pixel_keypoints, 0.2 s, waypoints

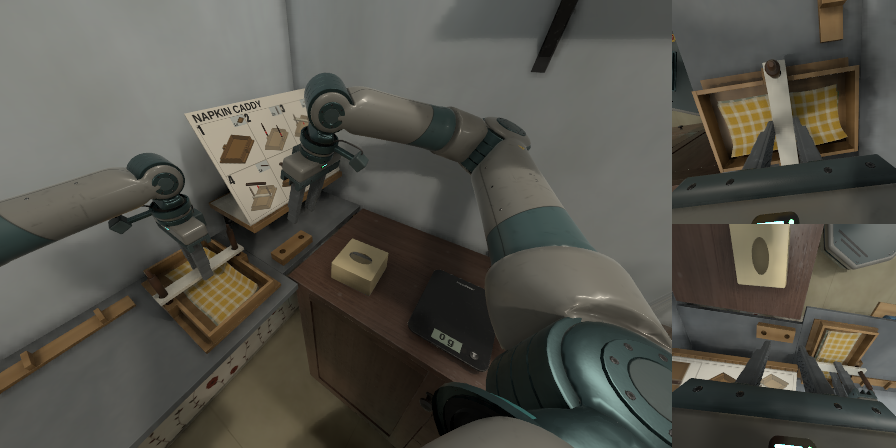R -82 -31 572, -27 62 73, -58 50 -64, 50. L -334 114 596, -4 77 63, -81 -39 43, 33. Base. Camera 528, 0 -78 -62

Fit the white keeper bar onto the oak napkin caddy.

R475421500474470500455490500 L352522518366570505370576529 B500500500
